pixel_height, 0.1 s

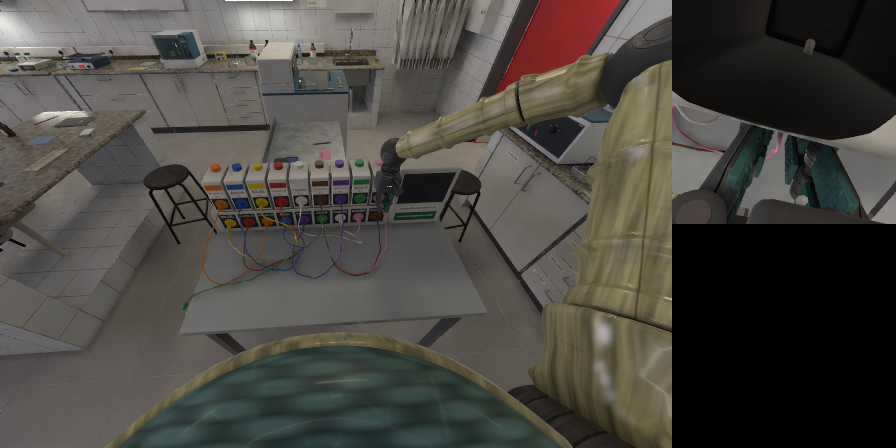R 183 600 648, 0 100 1, 100 0 7, 16. Camera 777, 0 74 67, 100 0 0

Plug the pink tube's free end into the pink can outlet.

R381204174514500501484
